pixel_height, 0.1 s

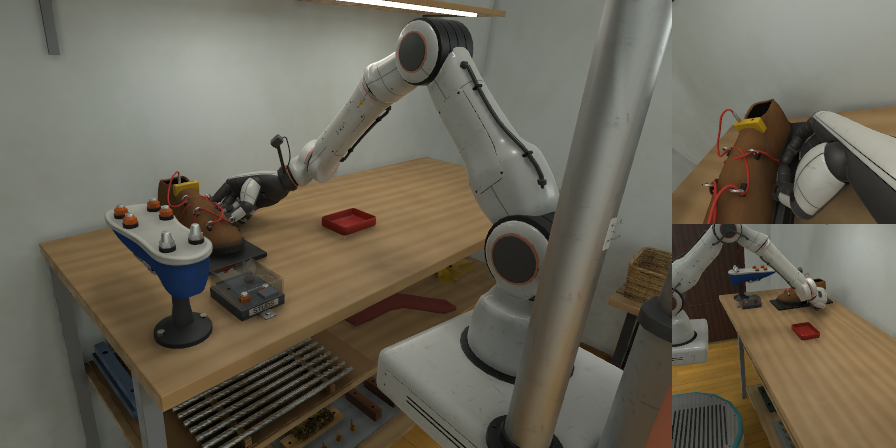R -272 414 1001, -55 59 -59, -69 7 72, 0, tips 25 56 152, 26 78 154, 9 62 91, -14 59 81, -31 59 74. Base. Camera 445, 2 37 93, 100 -4 0

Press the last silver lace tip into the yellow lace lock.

R212222031500500500501t500499501i500501501m500500501r499501501l501500500
